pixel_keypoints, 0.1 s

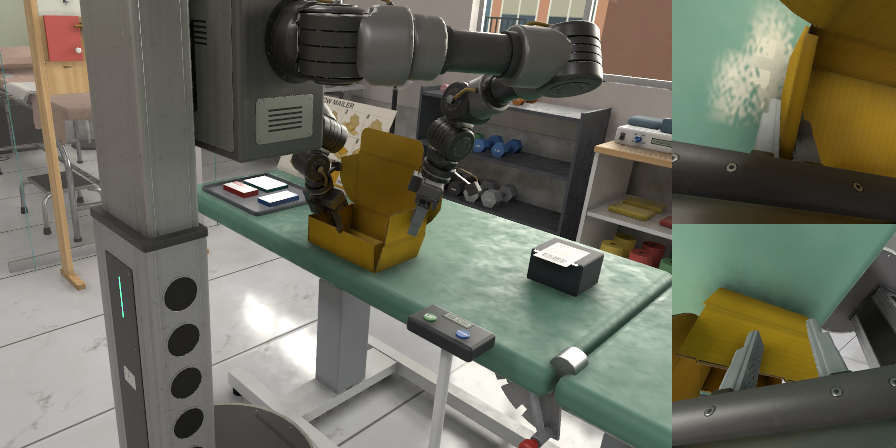R 173 1 1238, -28 83 48, -22 43 -88, 45. L 0 3 1482, 29 72 63, 69 30 -66, 9. Base. Camera 564, 5 -93 -36

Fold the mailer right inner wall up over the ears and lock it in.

R587421509573487505574505505 L485452500502504503496501499 B500500500
